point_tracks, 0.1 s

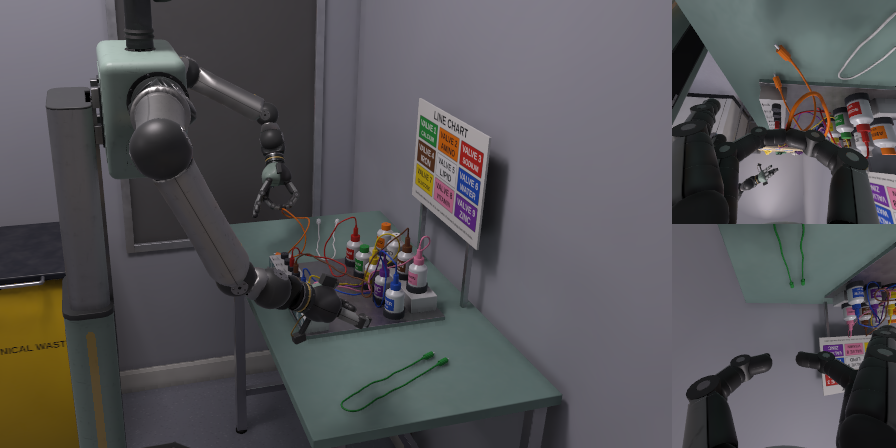R 50 186 1542, 74 28 62, -53 -34 78, 24, tips 0 -22 129, 23 99 132, 0 20 131, -23 102 129. L -166 -45 2270, 15 95 -29, 96 -7 26, 0, tips 0 10 130, 23 -78 145, 0 -4 131, -23 -78 145. Base. Camera 993, 3 -92 -39
0: (315.2, 300.4, 1.468)
1: (364.8, 317.5, 1.525)
2: (353.2, 308.4, 1.559)
3: (0.000, -0.022, 0.129)
4: (0.023, 0.099, 0.132)
5: (0.000, 0.020, 0.131)
6: (-0.023, 0.102, 0.129)
10: (275.5, 171.7, 2.304)
11: (283.6, 208.0, 2.273)
12: (277.1, 208.5, 2.267)
13: (0.000, 0.010, 0.130)
14: (0.023, -0.078, 0.145)
15: (0.000, -0.004, 0.131)
16: (-0.023, -0.078, 0.145)
base: (0.000, 0.000, 0.000)

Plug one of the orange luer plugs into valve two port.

0: (315.1, 300.4, 1.468)
1: (364.7, 317.5, 1.525)
2: (353.1, 308.3, 1.559)
3: (0.000, -0.021, 0.129)
4: (0.023, 0.103, 0.128)
6: (-0.023, 0.102, 0.130)
10: (284.3, 183.0, 2.285)
11: (289.1, 221.5, 2.267)
12: (282.5, 221.6, 2.264)
13: (0.000, -0.008, 0.116)
15: (0.000, 0.022, 0.109)
